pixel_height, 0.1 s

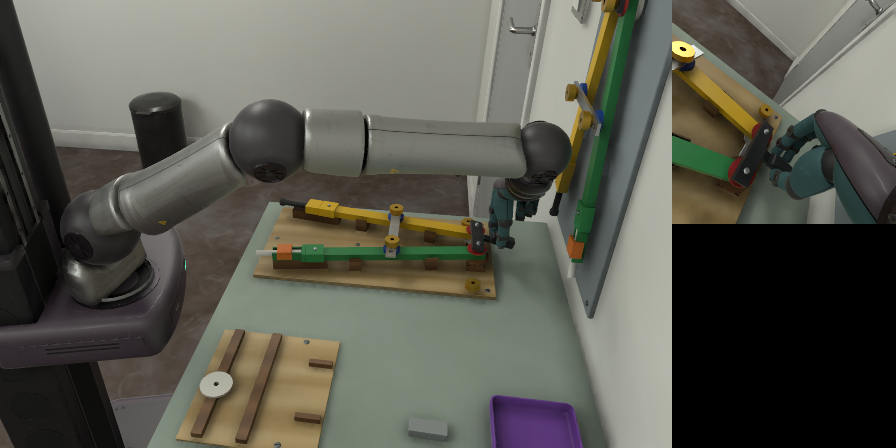R 269 542 803, 1 100 0, 15 0 99, 13, tips 15 30 124, 24 58 126, 6 59 125, -10 40 61, -21 40 56. Base. Camera 593, 0 54 84, 100 1 0

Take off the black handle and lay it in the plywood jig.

R499231056497500485487t501516495i498491497m500495498r500500498l500500498 B500500500
